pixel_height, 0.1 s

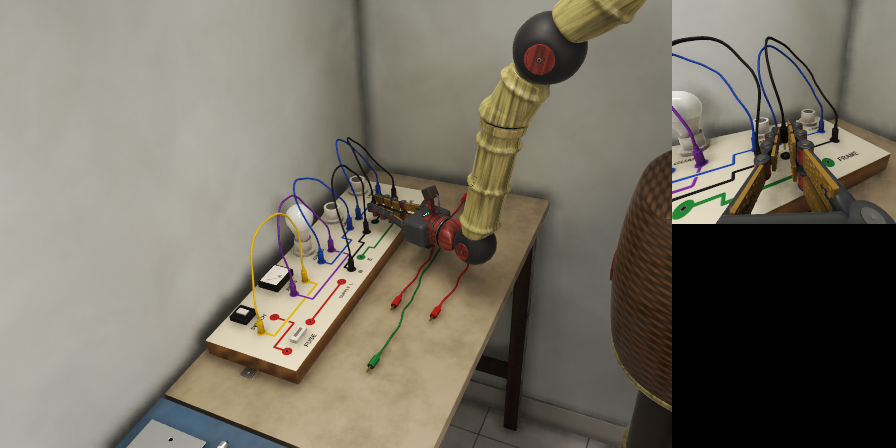R 23 794 1260, -65 11 76, 76 0 65, 12. Base. Camera 878, -5 55 83, 100 9 0

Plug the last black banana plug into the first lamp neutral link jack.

R377206083500500500488 B500500500
